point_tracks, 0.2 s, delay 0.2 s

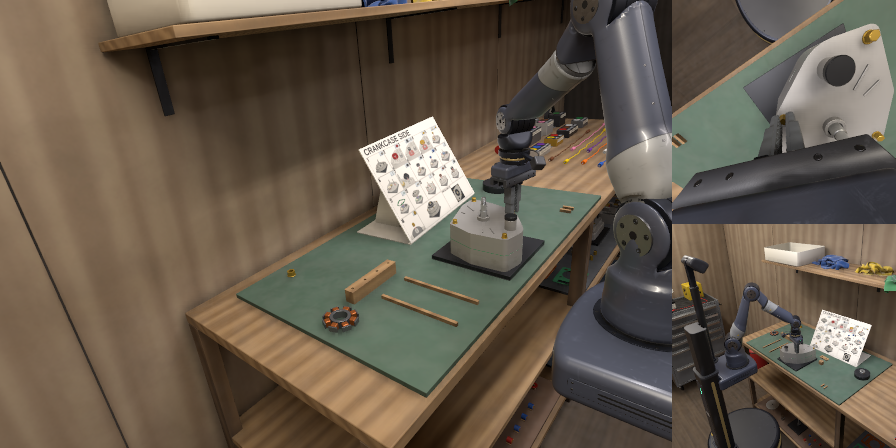R 441 -40 1093, 12 91 40, -83 31 -46, 9. Base. Camera 581, -13 -91 -40
0: (512.8, 160.8, 1.045)
1: (514.7, 205.4, 1.100)
2: (507.3, 208.8, 1.087)
base: (0.000, 0.000, 0.000)

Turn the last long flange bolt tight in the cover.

0: (512.7, 160.9, 1.046)
1: (515.2, 204.7, 1.104)
2: (506.5, 209.6, 1.083)
